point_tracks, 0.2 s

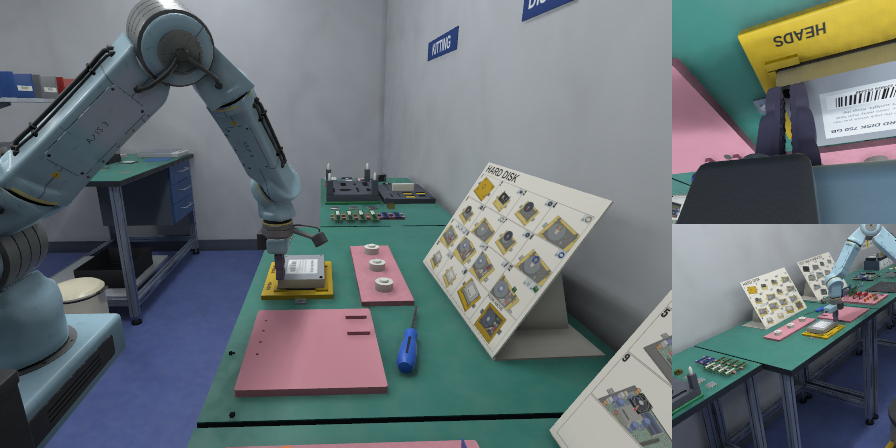R -121 107 859, 0 96 28, 3 -28 96, 5. Base. Camera 1219, 0 -96 -29
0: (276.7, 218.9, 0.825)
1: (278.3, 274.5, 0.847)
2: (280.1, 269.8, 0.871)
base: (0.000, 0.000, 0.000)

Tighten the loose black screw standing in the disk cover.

0: (276.3, 219.4, 0.825)
1: (276.1, 274.3, 0.851)
2: (281.4, 271.0, 0.868)
